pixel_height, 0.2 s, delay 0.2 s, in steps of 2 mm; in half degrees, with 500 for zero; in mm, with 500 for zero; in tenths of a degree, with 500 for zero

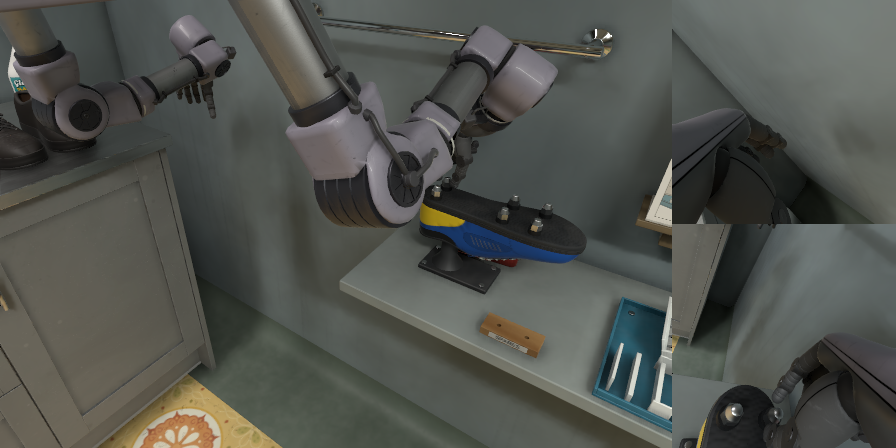R 200 367 720, 0 100 0, -44 0 90, 10, tips 15 29 124, 22 64 126, 5 43 75, -11 40 66, -27 38 60. L -338 367 1133, 3 99 10, 45 7 -89, 96, tips 15 12 123, 26 -105 124, 5 -106 125, -16 -106 122, -40 -102 103. Base. Camera 1320, 0 54 84, 100 1 0

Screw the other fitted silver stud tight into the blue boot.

R447177475499500499495t500504500i500495500m500500500r500500500l500500500 L206105476 B500500500
